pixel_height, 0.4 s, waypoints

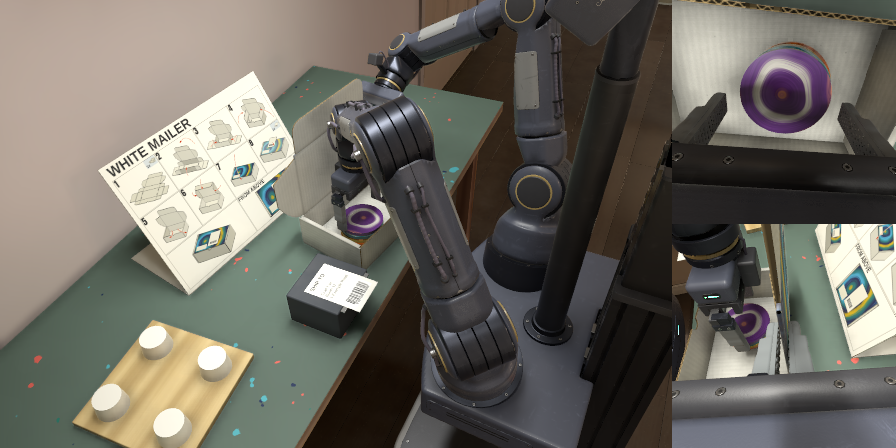R -11 714 1035, -54 50 -68, -78 0 62, 8. L -20 811 907, 0 100 0, -62 0 -78, 110. Base. Camera 872, -6 68 73, 100 9 0

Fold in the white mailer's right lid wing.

R358136158500501500498 L356197121501482492487 B500500500
